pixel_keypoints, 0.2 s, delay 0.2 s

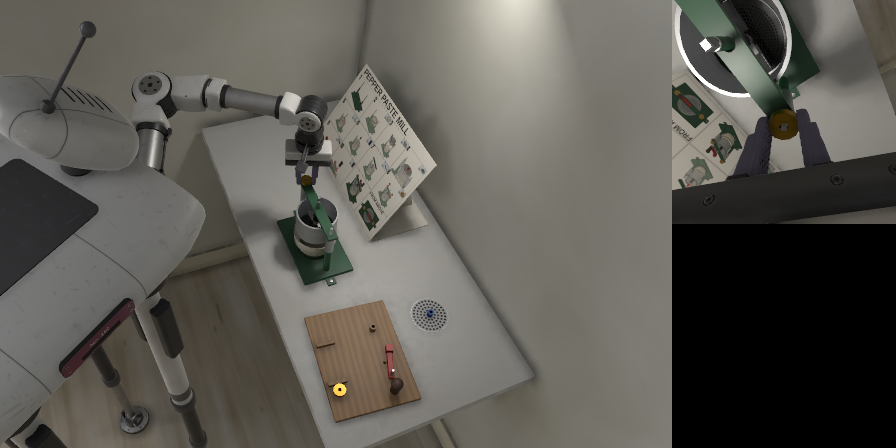R -76 -115 1496, -9 60 79, -99 -2 -10, 27. Camera 1304, 9 -61 -79

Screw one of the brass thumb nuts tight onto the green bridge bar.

R472382500472435496467428504
